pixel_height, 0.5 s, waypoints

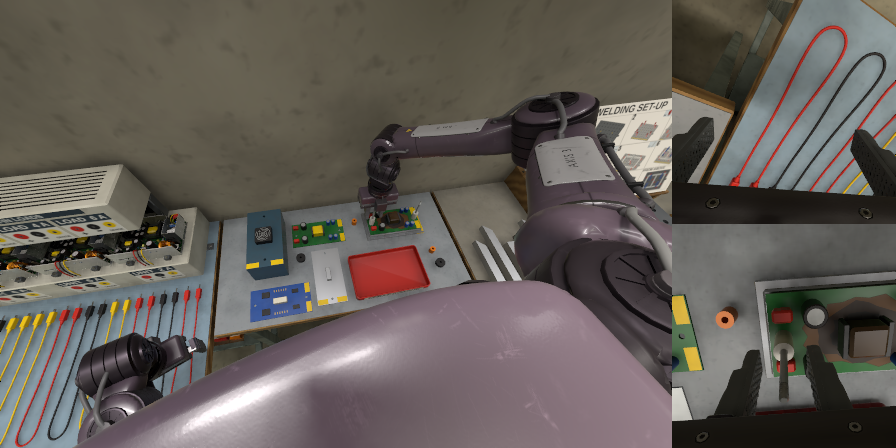R 125 668 456, 0 100 0, 99 0 17, 35. L -355 614 23, -18 98 3, -83 -13 -55, 110. Base. Camera 746, 0 85 53, 100 0 0

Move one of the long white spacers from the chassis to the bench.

R372218052500500500476 L172363132 B500500500
